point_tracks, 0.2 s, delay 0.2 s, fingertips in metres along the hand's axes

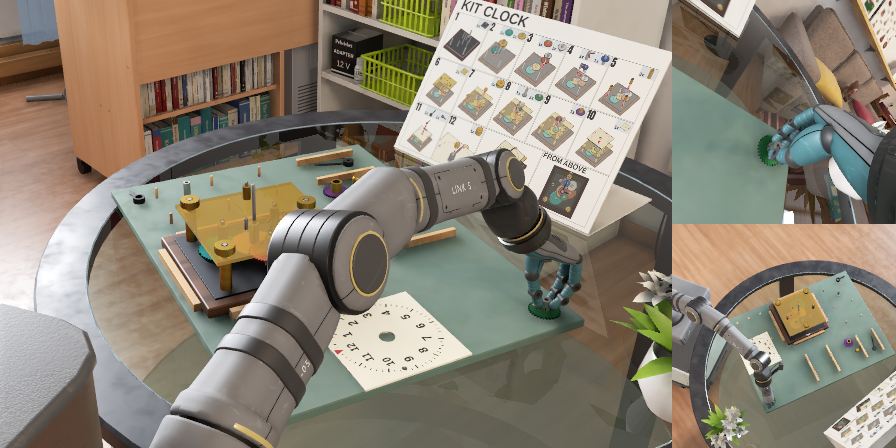R 274 98 1103, -3 87 50, 98 -8 19, 6, tips 13 29 105, 20 49 106, 5 47 106. Base. Camera 649, 3 -87 -49
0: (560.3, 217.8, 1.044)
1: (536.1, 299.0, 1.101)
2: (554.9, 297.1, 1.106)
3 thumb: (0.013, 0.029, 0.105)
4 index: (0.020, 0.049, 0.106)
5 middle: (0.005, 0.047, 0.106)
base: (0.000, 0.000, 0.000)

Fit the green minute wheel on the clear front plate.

0: (561.8, 208.4, 1.038)
1: (539.7, 290.3, 1.095)
2: (554.1, 289.0, 1.099)
3 thumb: (0.013, 0.036, 0.103)
4 index: (0.019, 0.046, 0.105)
5 middle: (0.005, 0.045, 0.105)
